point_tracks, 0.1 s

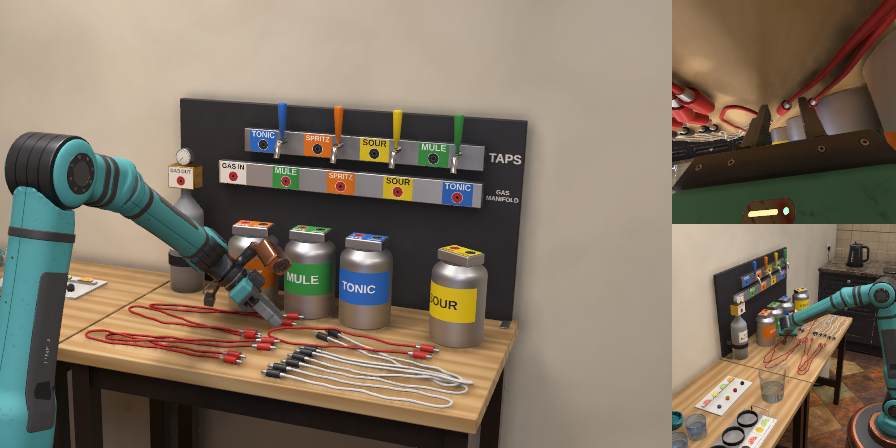R -135 211 2000, 70 69 20, -3 -24 97, 40. Camera 1493, 3 -97 -24
0: (237.0, 280.7, 1.977)
1: (274.8, 321.4, 1.972)
2: (275.6, 312.2, 2.029)

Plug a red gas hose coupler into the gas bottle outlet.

0: (239.9, 280.3, 1.979)
1: (276.9, 321.5, 1.971)
2: (278.8, 312.4, 2.029)
